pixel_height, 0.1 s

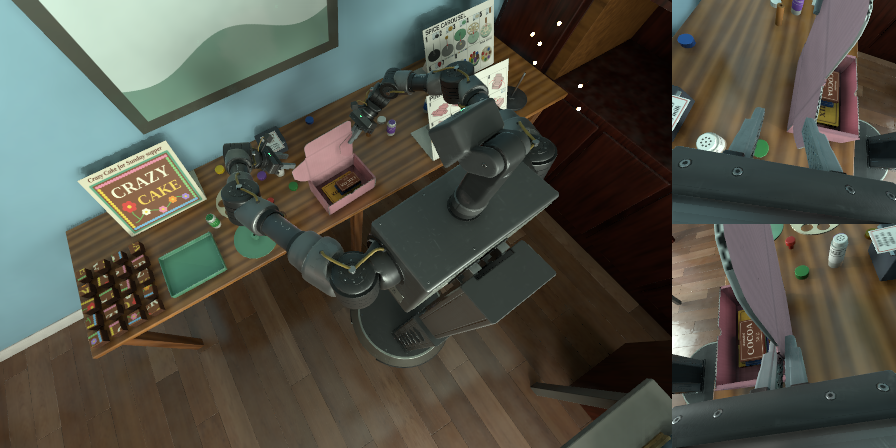R -5 1028 841, -59 69 -42, -58 1 81, 5. L -249 998 724, 60 69 41, 57 0 -82, 46. Base. Camera 1219, -5 91 41, 100 6 0

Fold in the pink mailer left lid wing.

R349139191500500500495 L290167187500500500521 B500500500
